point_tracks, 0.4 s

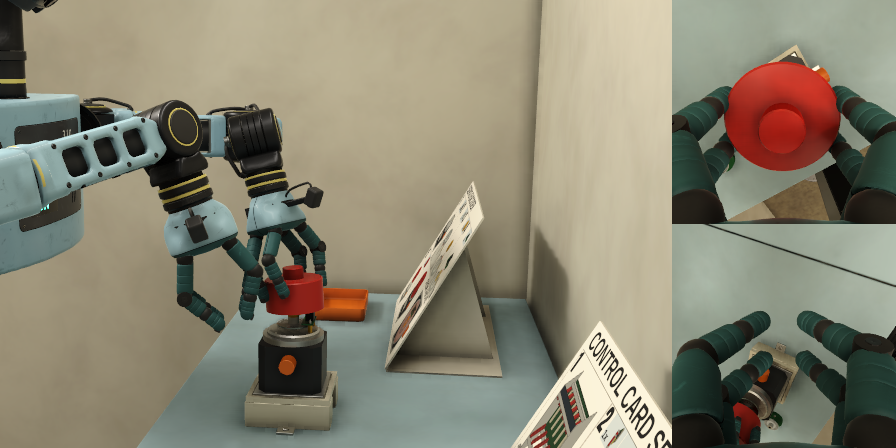R -125 103 1036, 33 93 14, -93 35 -12, 19, tips 19 -18 131, 19 18 131, -19 18 131, -19 -18 131. L -63 87 1251, 24 97 0, -61 15 -78, 67, tips 20 40 131, 19 -43 131, -19 -42 131, -19 39 131. Base. Camera 513, 1 -98 -19
0: (193.6, 215.2, 1.020)
1: (244.9, 304.2, 1.038)
2: (213.7, 316.1, 1.034)
3: (0.019, -0.018, 0.131)
4: (0.019, 0.018, 0.131)
5: (-0.019, 0.018, 0.131)
6: (-0.019, -0.018, 0.131)
10: (270.7, 202.3, 1.252)
11: (270.2, 290.3, 1.217)
12: (310.0, 278.0, 1.285)
13: (0.020, 0.040, 0.131)
14: (0.019, -0.043, 0.131)
15: (-0.019, -0.042, 0.131)
16: (-0.019, 0.039, 0.131)
base: (0.000, 0.000, 0.000)

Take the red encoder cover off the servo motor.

0: (237.4, 205.2, 1.075)
1: (273.2, 296.5, 1.088)
2: (244.9, 300.1, 1.101)
4: (0.019, 0.017, 0.131)
5: (-0.019, 0.017, 0.131)
6: (-0.019, -0.017, 0.131)
10: (283.7, 180.7, 1.311)
11: (291.9, 262.9, 1.285)
12: (316.0, 253.3, 1.348)
13: (0.019, 0.001, 0.118)
14: (0.019, 0.015, 0.106)
15: (-0.019, 0.016, 0.105)
16: (-0.019, -0.015, 0.107)
